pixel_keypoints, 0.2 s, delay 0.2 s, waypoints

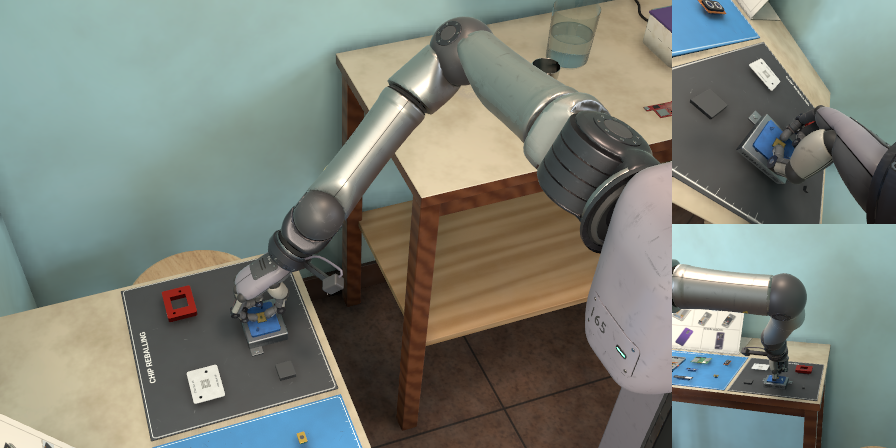R -112 140 1272, 1 72 70, -96 19 -19, 3, tips 15 27 90, 15 49 92, 5 37 56, -8 35 50. Base. Camera 1009, -1 -71 -70

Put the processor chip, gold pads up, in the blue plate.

R419557500434636500415642499t500497500i500503500m500500501r500500500 B500500500
